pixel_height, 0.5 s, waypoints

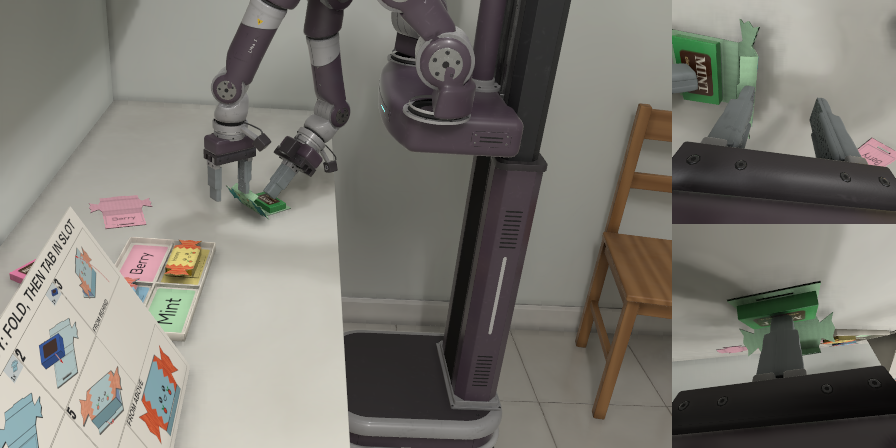R -94 679 1447, -54 69 -49, 66 -1 -75, 0. L -176 649 1377, 0 100 0, -75 0 -66, 59. Base. Camera 712, 3 46 89, 100 -7 0

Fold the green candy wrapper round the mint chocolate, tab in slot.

R271193026502500498500 L243187059501501499501 B500500500
